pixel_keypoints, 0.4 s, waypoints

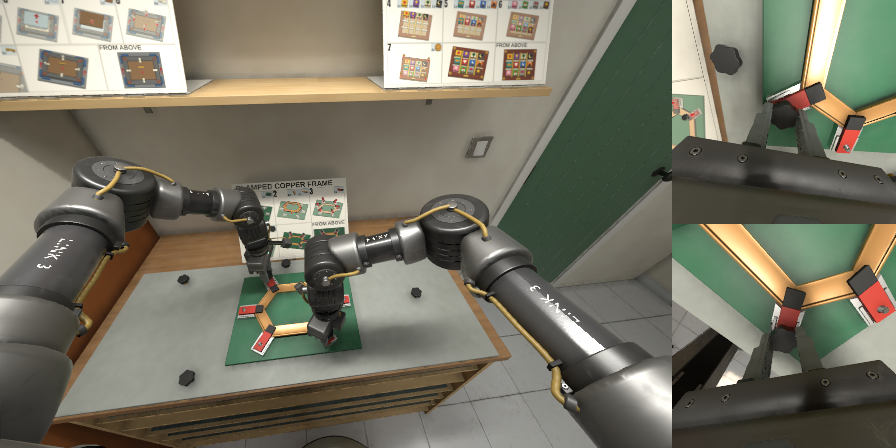R -23 293 612, 0 76 65, 42 -59 69, 30. L -231 169 757, 0 76 65, -3 65 -76, 30. Base. Camera 689, 0 -76 -65

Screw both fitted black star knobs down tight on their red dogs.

R489625500480671503500648497 L423537501425584498437564502 B500500500
